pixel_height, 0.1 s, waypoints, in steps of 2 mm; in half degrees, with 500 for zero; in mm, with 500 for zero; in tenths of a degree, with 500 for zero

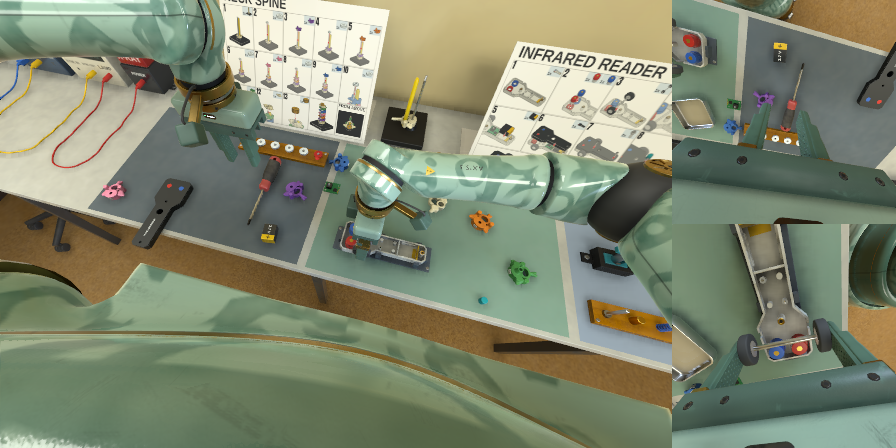R 65 506 231, -1 100 -1, -26 -1 -96, 98. L -165 354 311, 1 100 1, -97 0 26, 34. Base. Camera 1361, 0 90 45, 100 0 0

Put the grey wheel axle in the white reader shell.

R364236418500502500490 L242155504499500500500 B500500500
